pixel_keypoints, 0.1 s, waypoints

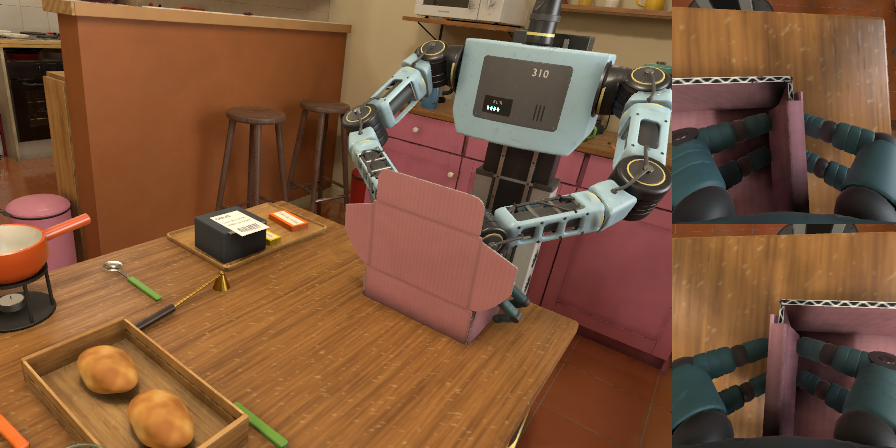R 131 104 1082, 8 66 75, 81 40 -43, 17, tips 19 -16 109, 19 17 110, -19 18 112, -19 -16 109. L 312 178 958, 29 74 60, 74 22 -63, 16, tips 19 16 109, 19 -17 109, -19 -19 111, -19 16 110. Base. Camera 521, 10 -91 -39

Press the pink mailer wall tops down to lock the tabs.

R552513506550561502561569503t500500500i500496497m500496497r500500500 L657576488666638499651629493t500500500i500502499m500504498r500500500 B500501500
